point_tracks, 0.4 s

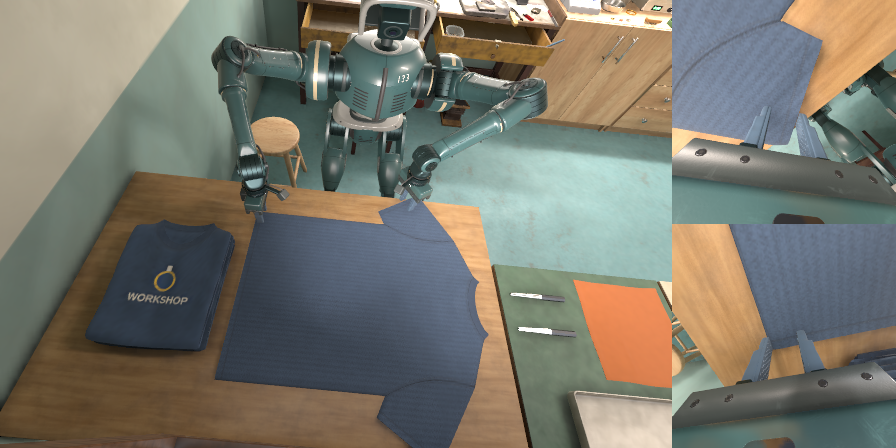R -234 -33 989, -7 54 84, -8 84 -54, 36. L 238 -73 1055, -7 53 84, -46 -77 45, 36. Base. Camera 1663, 7 -54 -84
0: (255.1, 188.3, 0.889)
1: (262.4, 205.3, 1.005)
2: (258.7, 219.8, 0.974)
10: (416.1, 177.9, 0.953)
11: (401.3, 195.2, 1.067)
12: (410.8, 207.5, 1.042)
base: (0.000, 0.000, 0.000)

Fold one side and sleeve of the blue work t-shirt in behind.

0: (255.4, 189.5, 0.893)
1: (262.7, 206.3, 1.009)
2: (259.1, 220.7, 0.979)
10: (415.5, 179.2, 0.958)
11: (400.9, 196.3, 1.072)
12: (410.3, 208.6, 1.047)
